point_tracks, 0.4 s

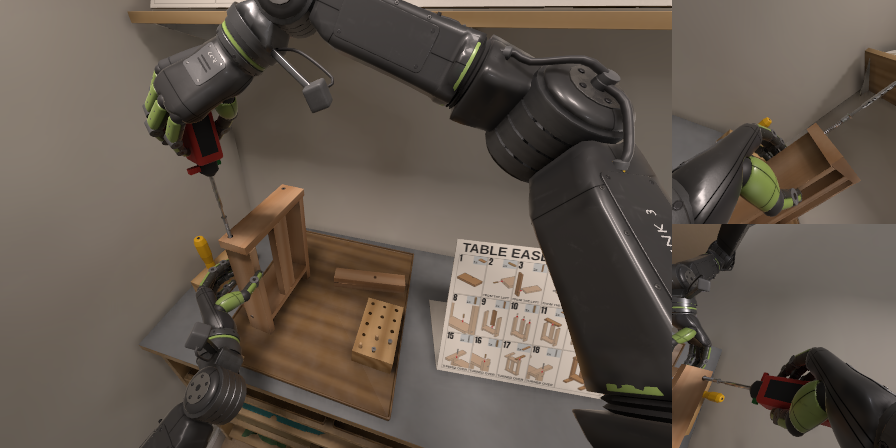R -198 -122 393, -42 30 85, -74 42 -52, 36, tips 12 20 124, 23 70 125, 3 72 125, -15 71 122, -28 69 109. L -189 94 550, 40 -57 72, 92 26 -31, 53, tips 15 -12 124, 21 -80 125, 4 -81 125, -13 -81 122, -27 -76 109. Base. Head -13 38. Camera 638, 0 -79 -61
0: (197.6, 75.2, 0.291)
1: (217.2, 134.0, 0.408)
2: (178.1, 144.2, 0.378)
3: (0.012, 0.020, 0.124)
4: (0.023, 0.070, 0.125)
5: (0.003, 0.072, 0.125)
6: (-0.015, 0.071, 0.122)
7: (-0.028, 0.069, 0.109)
10: (196.6, 317.7, 0.464)
11: (257.0, 274.9, 0.539)
12: (227.7, 263.8, 0.562)
13: (0.015, -0.012, 0.124)
14: (0.021, -0.080, 0.125)
15: (0.004, -0.081, 0.125)
16: (-0.013, -0.081, 0.122)
17: (-0.027, -0.076, 0.109)
base: (0.000, 0.000, 0.000)
head: (-0.222, 0.659)

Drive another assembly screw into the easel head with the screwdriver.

0: (200.2, 84.8, 0.296)
1: (213.9, 141.4, 0.409)
2: (185.9, 149.0, 0.388)
3: (0.014, 0.061, 0.109)
4: (0.021, 0.049, 0.118)
5: (0.003, 0.061, 0.122)
6: (-0.014, 0.065, 0.120)
7: (-0.030, 0.069, 0.109)
10: (196.4, 317.9, 0.464)
11: (253.8, 273.9, 0.541)
12: (230.4, 265.0, 0.559)
13: (0.018, -0.065, 0.104)
14: (0.020, -0.049, 0.117)
15: (0.004, -0.063, 0.121)
16: (-0.012, -0.073, 0.121)
